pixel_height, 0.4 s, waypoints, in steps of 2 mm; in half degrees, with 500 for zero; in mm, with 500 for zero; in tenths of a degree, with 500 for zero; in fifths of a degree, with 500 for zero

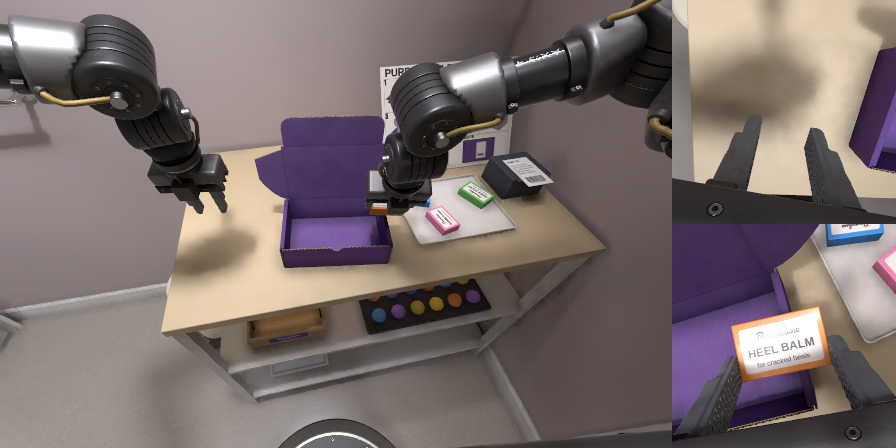R 109 431 432, -1 90 43, 100 2 -2, 69. L -250 406 405, 0 99 17, 100 -1 5, 36. Base. Head -4 49. Camera 1409, 0 75 66, 100 0 0

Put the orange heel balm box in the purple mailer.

R320199481500492497491 L210205501 B500500500
